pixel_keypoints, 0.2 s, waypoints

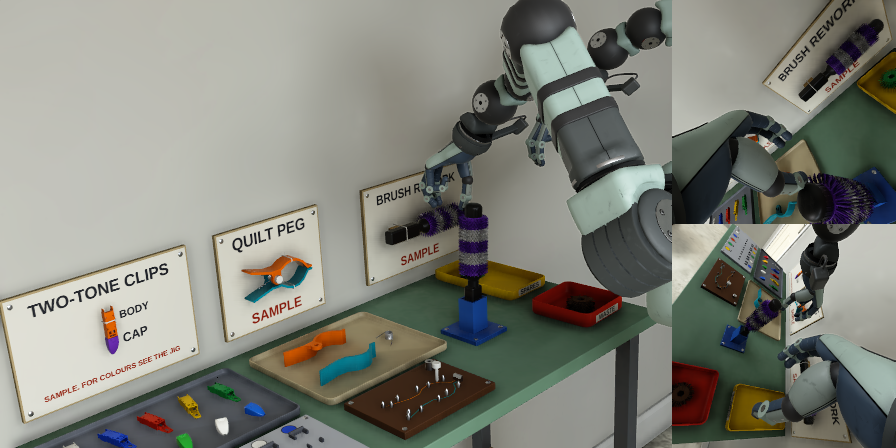R 388 -117 1535, 7 95 30, -98 13 -17, 58, tips 12 4 105, 20 74 106, 5 75 106, -8 34 55. L 193 -37 1487, 7 95 29, 77 13 -62, 40, tips 9 -14 104, 20 -67 105, 5 -68 105, -8 -34 55. Base. Camera 641, -8 -95 -29

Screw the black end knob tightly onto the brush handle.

R721296500742395500698402500t500499500i500500500m500500500r500500500 L629365480645473485616470475t504497500i500504500m500503500r500500500 B500500500
